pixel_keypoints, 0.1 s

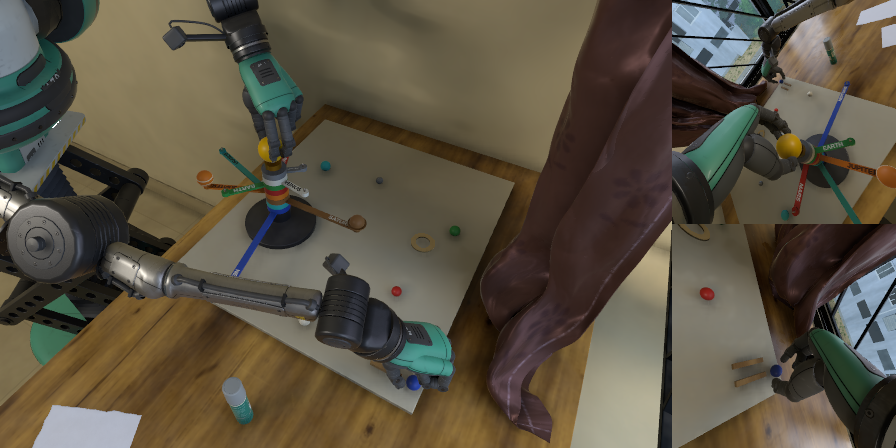R 112 217 620, 4 78 62, 96 -20 19, 17, tips 14 25 124, 15 69 126, 7 44 74, -10 40 66, -21 39 60. L -108 -132 721, 0 68 74, -56 -61 56, 34, tips 15 -21 124, 24 -70 125, 6 -70 124, -10 -43 56, -22 -42 51. Base. Camera 641, 0 -68 -74

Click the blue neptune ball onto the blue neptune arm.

R584650513567733512588725510t501504500i500495500m500499500r500500500l500500500 L426286506429376500440393512t503479495i499511497m500508498r500501500l501500501 B500500500
